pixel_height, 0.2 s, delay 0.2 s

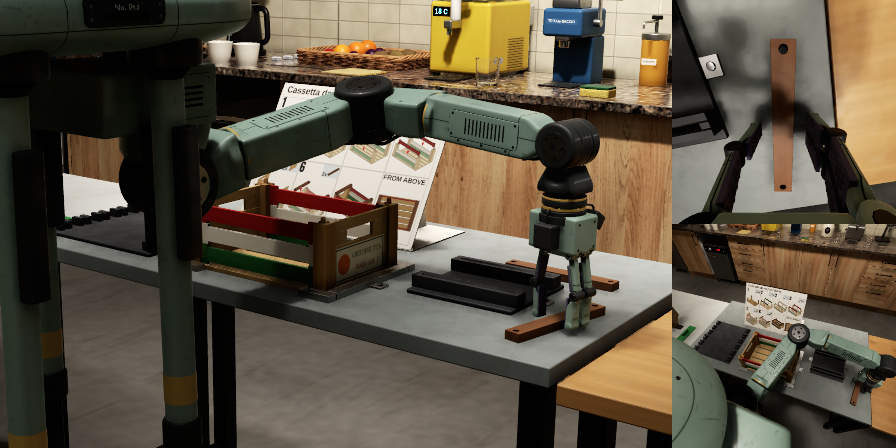R 328 505 1558, 0 100 1, 65 0 -76, 56. Base. Camera 522, 0 24 97, 100 -1 0

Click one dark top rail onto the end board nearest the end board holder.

R557312013499500501460 B500500500
